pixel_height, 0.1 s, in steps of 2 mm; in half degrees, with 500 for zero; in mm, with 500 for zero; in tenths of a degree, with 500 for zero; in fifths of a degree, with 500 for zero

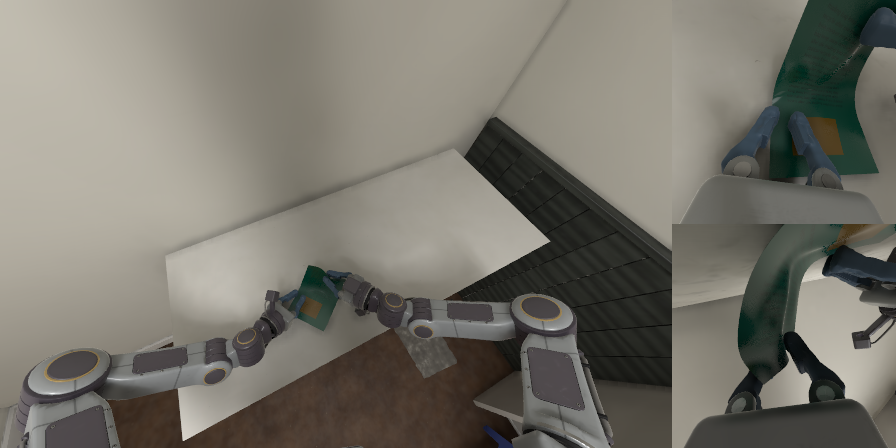R -18 599 175, -83 24 50, -51 3 -86, 1. L -111 667 137, 47 52 71, 83 0 -56, 12. Base. Head -6 60. Camera 1603, 0 87 50, 100 0 0

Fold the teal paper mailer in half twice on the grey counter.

R328277502500500500499 L296297466499500501501 B500500500 E499500
